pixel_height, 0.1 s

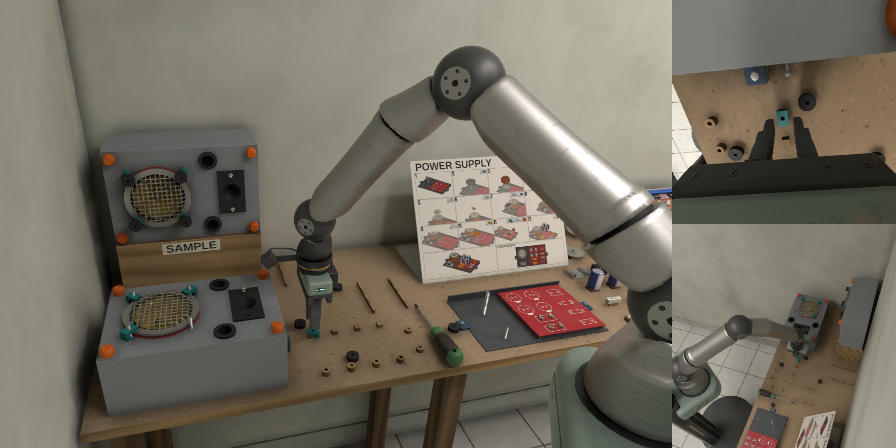R -23 625 815, 0 100 0, -26 0 97, 23. Base. Camera 670, 2 45 89, 100 -4 0

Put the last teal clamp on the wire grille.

R312320040500500500500 B500500500
